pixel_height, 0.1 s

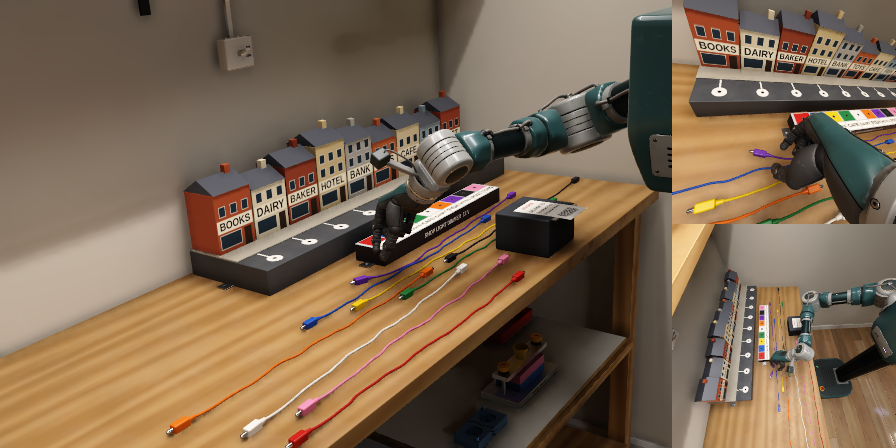R 41 489 1282, -34 94 -11, -29 1 96, 12, tips 15 28 124, 15 66 126, 7 43 74, -10 40 66, -22 39 60. Base. Camera 550, -3 32 95, 100 8 0

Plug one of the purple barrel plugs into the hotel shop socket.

R385252054494499518501t500500500i500500500m500500500r500500500l500500500 B500500500
